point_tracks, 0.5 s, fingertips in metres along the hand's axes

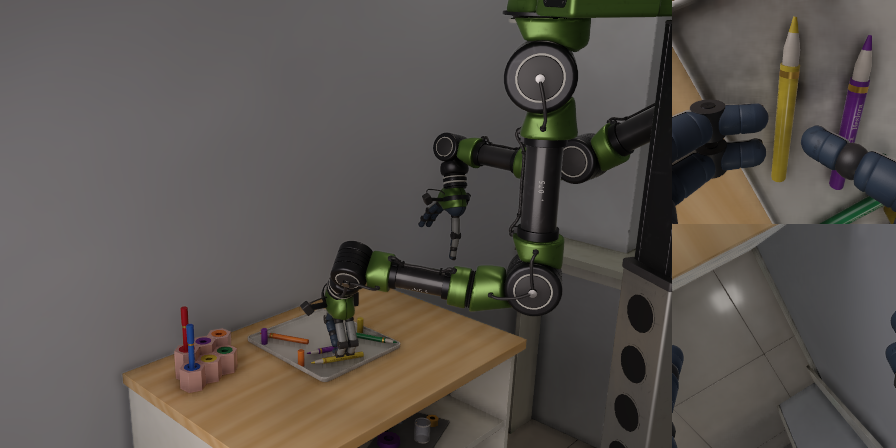R 267 35 1960, -23 83 50, -38 -55 74, 126, tips 0 -75 146, 12 73 147, -12 73 147. L 5 270 1617, -1 94 33, -35 -31 88, 19, tips 0 19 130, 12 -17 131, -12 -17 130. Base. Camera 781, 1 -95 -31
0: (452.5, 197.1, 1.900)
1: (452.1, 252.9, 1.906)
2: (425.0, 221.0, 2.014)
3 thumb: (0.000, -0.075, 0.146)
4 index: (0.012, 0.073, 0.147)
5 middle: (-0.012, 0.073, 0.147)
10: (338.1, 298.3, 1.577)
11: (334.1, 345.3, 1.634)
12: (340.5, 353.7, 1.599)
13 thumb: (0.000, 0.019, 0.130)
14 index: (0.012, -0.017, 0.131)
15 middle: (-0.012, -0.017, 0.130)
base: (0.000, 0.000, 0.000)

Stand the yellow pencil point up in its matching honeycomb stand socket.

10: (337.9, 306.1, 1.582)
11: (334.0, 352.8, 1.639)
12: (340.2, 361.2, 1.605)
13 thumb: (0.000, 0.018, 0.130)
14 index: (0.012, -0.018, 0.131)
15 middle: (-0.012, -0.017, 0.131)
